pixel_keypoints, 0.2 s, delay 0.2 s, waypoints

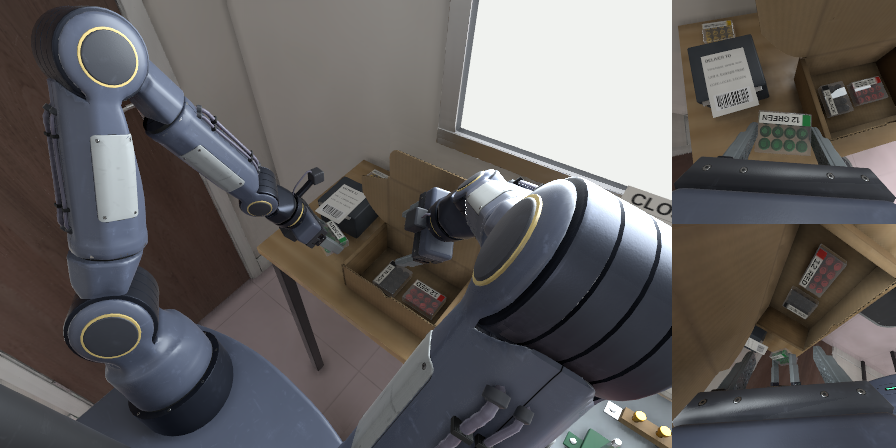R 130 25 714, -31 23 92, -19 93 -30, 82. L -17 26 849, 54 37 76, 47 62 -63, 73. Base. Camera 745, -11 -67 -74

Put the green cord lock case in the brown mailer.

R618451415573464411580490452 L469474476509537465501496463 B500500500
